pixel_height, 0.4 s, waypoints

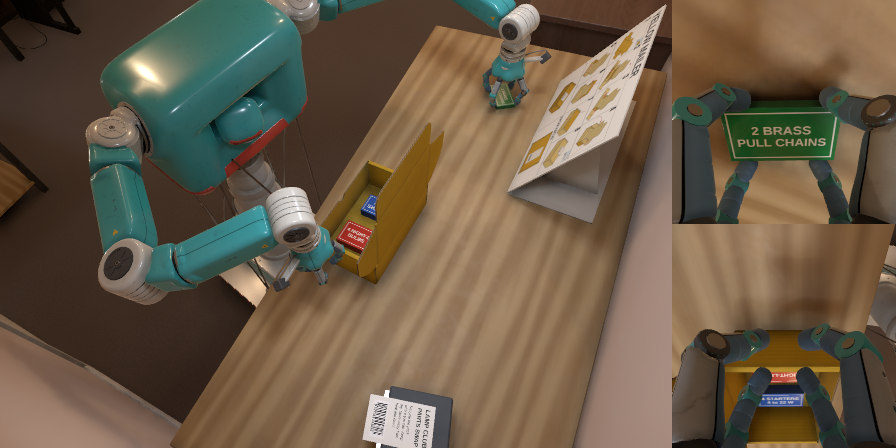R -123 803 432, 8 99 13, -22 -11 97, 34, tips 0 -24 123, 23 0 123, 0 23 123, -24 0 123. L 346 921 982, 0 100 1, 74 1 -68, 71, tips 0 43 123, 41 0 123, 0 -41 123, -39 0 123. Base. Camera 939, -10 83 54, 99 12 0

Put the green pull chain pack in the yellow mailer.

R320263135500500500500t500500500i500500500m500500500r500500500 L492082093499484499485t500492499i486500497m500514497r513500497 B500500500
